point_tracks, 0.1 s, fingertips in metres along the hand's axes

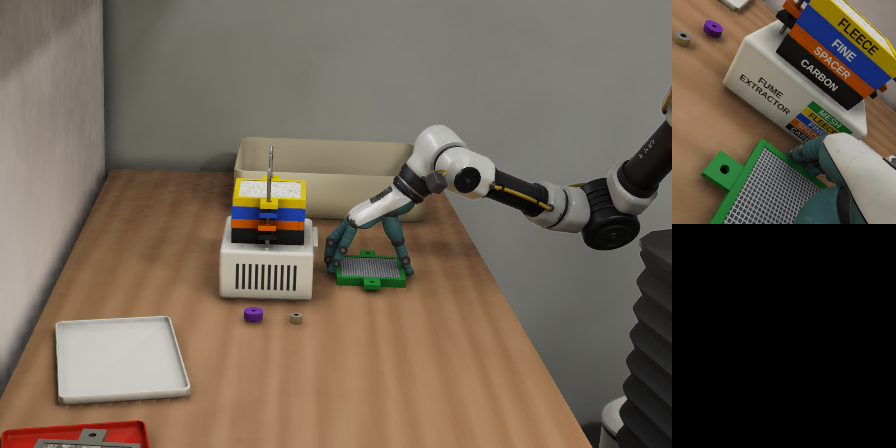R 53 72 1817, -6 96 27, -100 -5 -6, 96, tips 15 -18 121, 21 108 123, 4 107 125, -13 105 121, -28 102 104. Base. Camera 623, 5 -95 -30
0: (372.8, 195.8, 1.785)
1: (403.1, 268.8, 1.821)
2: (332.1, 265.7, 1.814)
3 thumb: (0.015, -0.018, 0.121)
4 index: (0.021, 0.108, 0.123)
5 middle: (0.004, 0.107, 0.125)
6 ring: (-0.013, 0.105, 0.121)
7 little: (-0.028, 0.102, 0.104)
base: (0.000, 0.000, 0.000)

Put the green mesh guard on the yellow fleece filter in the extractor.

0: (372.9, 197.0, 1.786)
1: (402.9, 269.7, 1.821)
2: (333.4, 267.1, 1.815)
3 thumb: (0.016, 0.017, 0.127)
4 index: (0.020, 0.092, 0.127)
5 middle: (0.004, 0.104, 0.124)
6 ring: (-0.013, 0.101, 0.122)
